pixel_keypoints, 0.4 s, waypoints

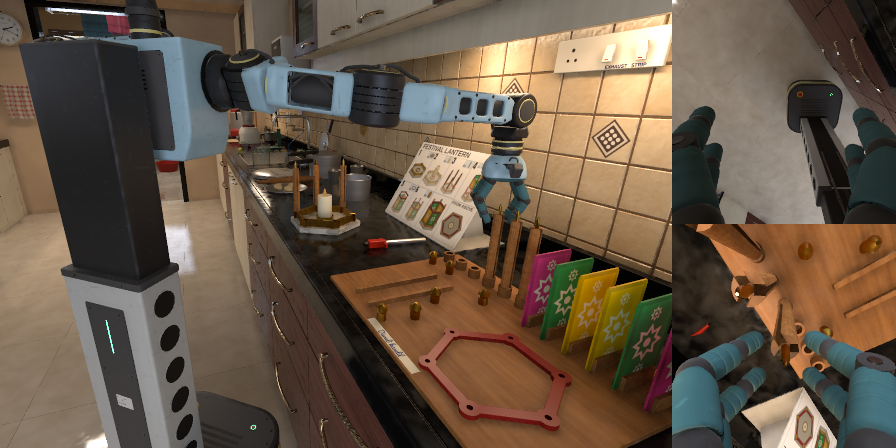R 356 -20 805, 0 95 32, -99 -4 13, 34, tips 18 -25 131, 19 25 131, -19 25 131, -19 -25 131. L -528 -354 1195, -1 95 32, 94 11 -32, 112, tips 19 66 131, 19 -66 131, -19 -66 131, -19 66 131. Base. Camera 415, 1 -95 -32

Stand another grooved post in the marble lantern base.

R667404500668486501649484499t500507499i500491499m500491499r500509499 L334280500356339500324338500 B500500500
